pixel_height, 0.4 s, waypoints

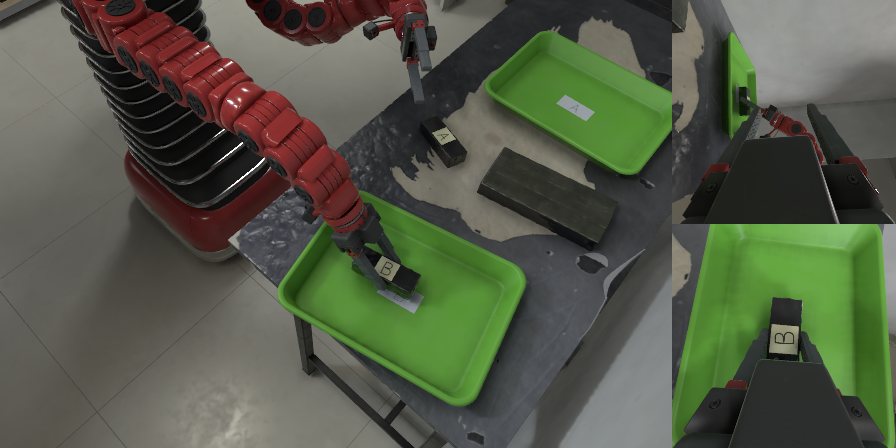R 97 830 405, 50 82 -29, -51 1 -86, 44. L 161 665 705, 5 0 -100, 1 -100 0, 68. Camera 870, 1 85 52, 100 -1 0

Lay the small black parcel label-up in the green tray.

R385276023499500500496 L421081206
